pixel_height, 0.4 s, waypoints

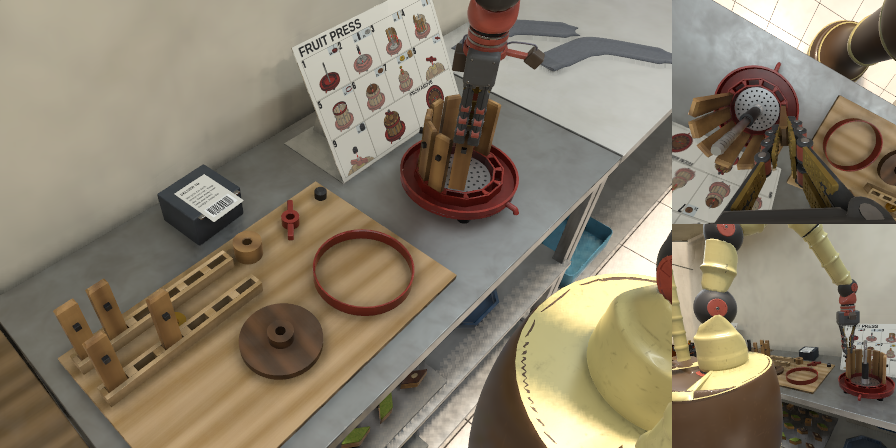R 247 678 880, 0 100 -1, -25 0 -97, 11. Base. Camera 884, 1 72 69, 100 -1 0

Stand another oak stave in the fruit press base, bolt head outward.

R466135197500500500496 B500500500
